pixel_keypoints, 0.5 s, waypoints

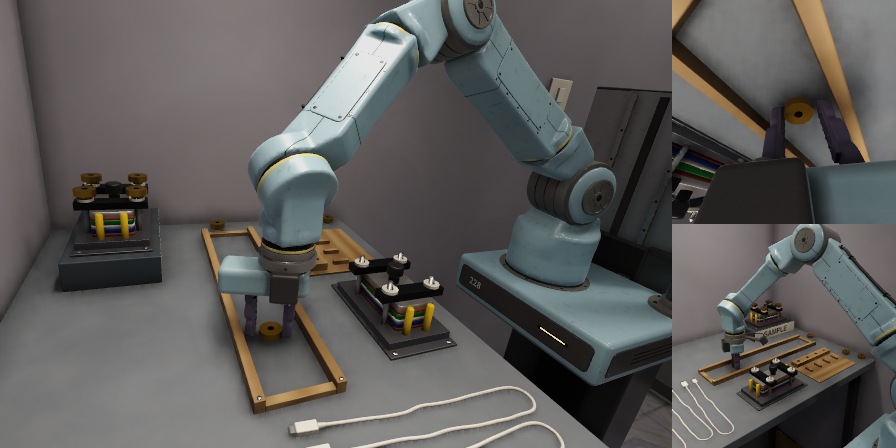R -68 131 496, -11 93 34, -99 -8 -9, 34. Camera 318, 11 -93 -34

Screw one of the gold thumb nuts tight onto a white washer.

R452516496461647495431645498
